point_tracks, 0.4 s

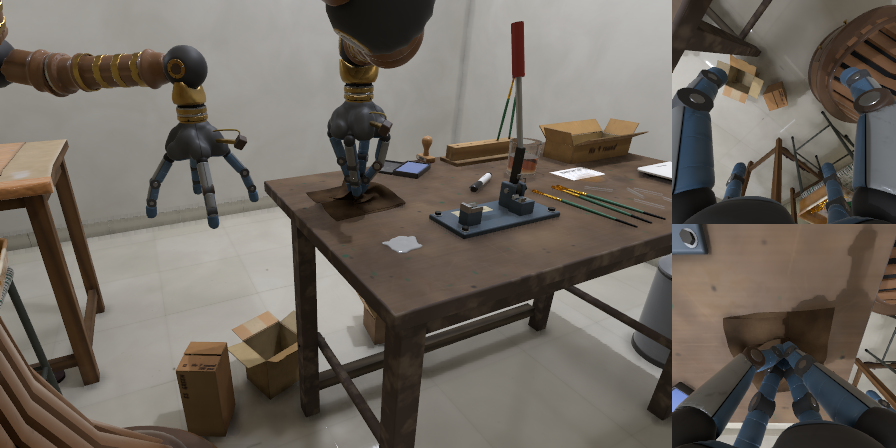R 48 -87 925, 1 91 42, -94 -14 32, 0, tips 0 -8 181, 10 -2 184, -2 10 184, -9 0 183. L -292 -47 935, 0 91 41, 42 37 -83, 195, tips 0 110 179, 110 0 179, 0 -110 179, -110 0 179. Camera 1108, 0 -91 -41
0: (357.3, 128.8, 0.876)
1: (361.0, 183.9, 0.922)
2: (352.3, 183.0, 0.929)
3: (0.000, -0.008, 0.181)
4: (0.010, -0.002, 0.184)
5: (-0.002, 0.010, 0.184)
6: (-0.009, 0.000, 0.183)
10: (196.2, 148.5, 0.886)
11: (212.2, 219.1, 0.845)
12: (196.8, 187.4, 1.024)
13: (0.000, 0.110, 0.179)
14: (0.110, 0.000, 0.179)
15: (0.000, -0.110, 0.179)
16: (-0.110, 0.000, 0.179)

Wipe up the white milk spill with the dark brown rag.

0: (372.3, 146.0, 0.812)
1: (375.2, 204.6, 0.857)
2: (365.7, 203.5, 0.863)
3: (0.000, 0.027, 0.153)
4: (-0.046, 0.000, 0.139)
5: (0.000, -0.047, 0.138)
6: (0.047, 0.000, 0.138)
10: (196.0, 148.5, 0.887)
11: (212.0, 219.1, 0.846)
12: (196.6, 187.3, 1.025)
